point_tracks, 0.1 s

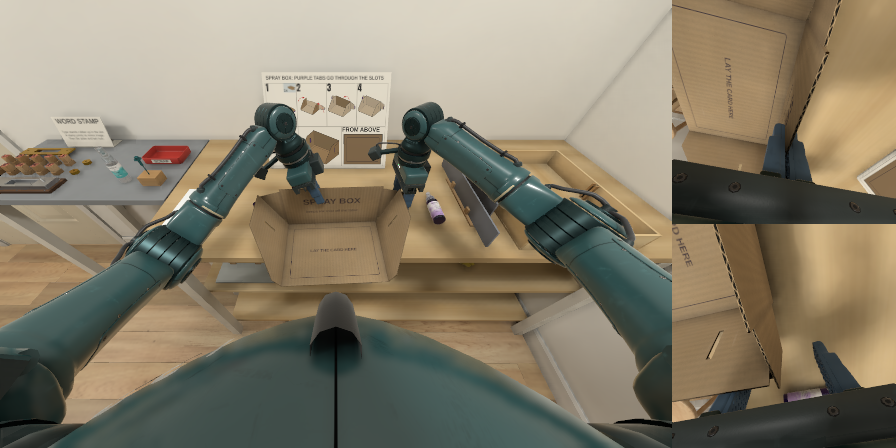R 171 -64 602, 0 67 75, -7 -74 67, 65. L -42 -67 573, 34 60 72, -4 -76 65, 1. Base. Head 0 49. Camera 1266, 0 -66 -75
0: (410.2, 159.8, 0.512)
1: (403.3, 210.4, 0.573)
2: (395.1, 188.9, 0.630)
10: (296.5, 158.7, 0.486)
11: (318.3, 193.9, 0.580)
12: (318.3, 199.6, 0.566)
base: (0.000, 0.000, 0.000)
head: (0.000, 0.849)

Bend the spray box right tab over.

0: (410.1, 159.8, 0.511)
1: (403.0, 210.4, 0.573)
2: (395.1, 188.9, 0.629)
10: (296.4, 158.7, 0.486)
11: (318.3, 194.0, 0.580)
12: (318.3, 199.4, 0.567)
head: (0.000, 0.846)
